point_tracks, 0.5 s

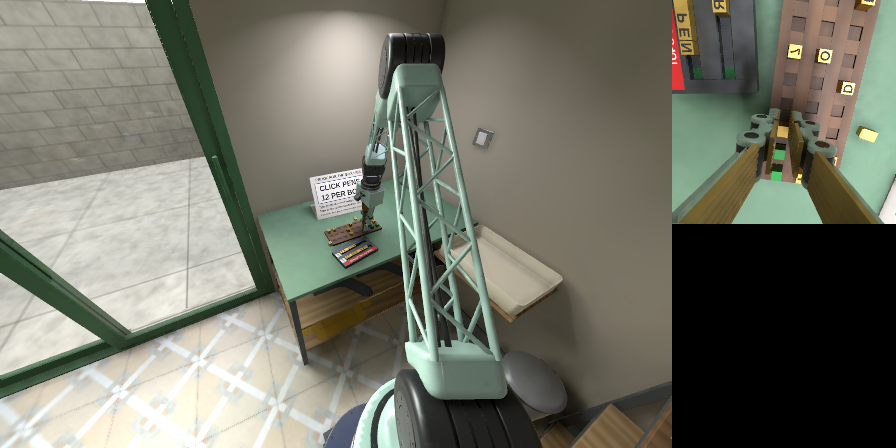R 157 9 1174, 0 77 64, -44 -57 69, 13. Base. Camera 804, 0 -77 -64
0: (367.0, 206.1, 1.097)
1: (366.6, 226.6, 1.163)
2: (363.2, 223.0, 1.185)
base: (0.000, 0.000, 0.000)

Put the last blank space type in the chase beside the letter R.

0: (367.5, 201.1, 1.075)
1: (366.5, 221.6, 1.145)
2: (364.1, 219.5, 1.159)
